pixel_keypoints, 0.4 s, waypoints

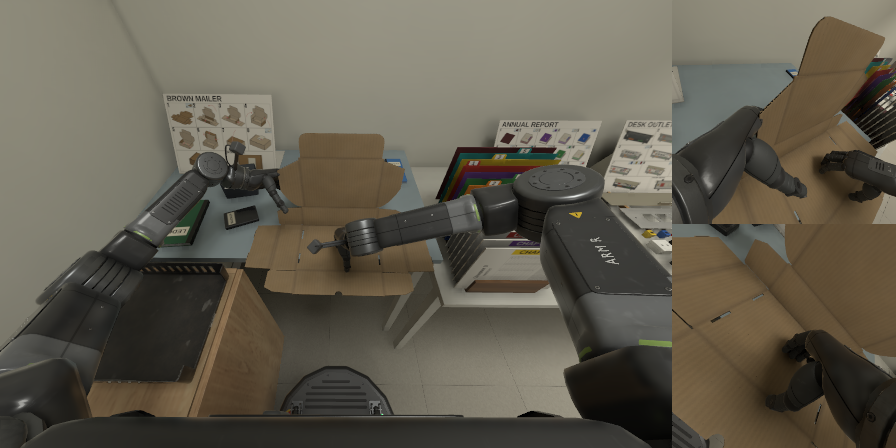R 21 96 668, 0 71 71, -21 -69 69, 73, tips 15 4 125, 21 93 125, 4 90 125, -13 91 122, -28 92 108. L -121 -78 654, 72 64 26, -31 64 -70, 96, tips 15 13 122, 21 -106 124, 4 -106 124, -13 -106 121, -28 -103 103. Base. Head 0 49. Camera 586, 0 -66 -75

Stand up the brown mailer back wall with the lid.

R508511508511572503503532511t500500500i500497500m501506502r500500500l500501500 L430423465435494507465467461t500504498i501488494m500495498r500495497l500494496 B500500500
